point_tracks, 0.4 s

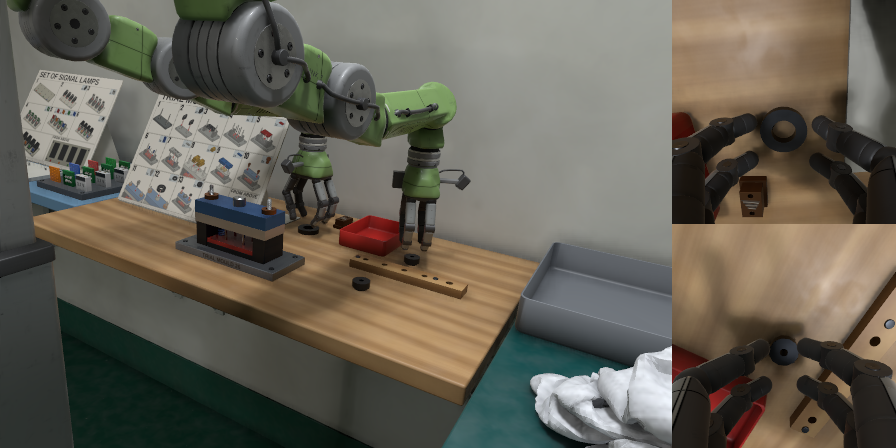R 152 31 1006, -6 95 32, -2 32 -95, 22, tips 18 -19 147, 18 19 147, -18 19 147, -18 -19 147. L -60 -18 1147, -7 95 32, -78 -25 57, 45, tips 18 31 147, 18 -31 147, -18 -30 147, -18 31 146. Base. Camera 388, 7 -95 -32
0: (420.0, 179.2, 0.967)
1: (411.6, 235.4, 1.025)
2: (414.4, 242.9, 0.986)
3: (0.018, -0.019, 0.147)
4: (0.018, 0.019, 0.147)
5: (-0.018, 0.019, 0.147)
6: (-0.018, -0.019, 0.147)
10: (310.9, 161.8, 1.109)
11: (297.2, 211.4, 1.166)
12: (319.2, 218.4, 1.128)
13: (0.018, 0.031, 0.147)
14: (0.018, -0.031, 0.147)
15: (-0.018, -0.030, 0.147)
16: (-0.018, 0.031, 0.146)
base: (0.000, 0.000, 0.000)

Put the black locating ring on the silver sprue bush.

0: (420.1, 179.2, 0.968)
1: (412.1, 236.6, 1.019)
2: (413.9, 241.6, 0.992)
3: (0.018, -0.011, 0.144)
4: (0.018, 0.007, 0.143)
5: (-0.018, 0.007, 0.143)
6: (-0.018, -0.007, 0.143)
10: (310.3, 171.9, 1.117)
11: (296.9, 220.7, 1.174)
12: (318.7, 228.0, 1.136)
15: (-0.018, -0.031, 0.147)
